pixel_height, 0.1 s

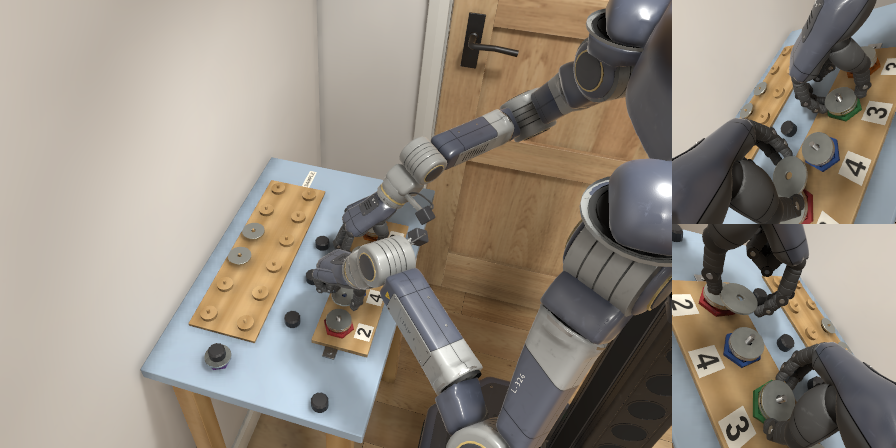R 52 899 794, 0 100 0, -97 0 -25, 42, tips 15 17 125, 24 75 125, 6 74 125, -10 43 56, -22 42 51. L 12 868 665, 0 100 0, 63 0 -78, 42, tips 15 -17 124, 24 -75 126, 6 -74 125, -11 -43 56, -22 -42 51. Base. Camera 935, 0 72 70, 100 0 0

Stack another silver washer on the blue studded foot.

R362252036500500500502t500498500i500502500m500502500r500500500l500500500 L343293067500500500485t501491498i499504499m500504499r500500500l500500500 B500500500
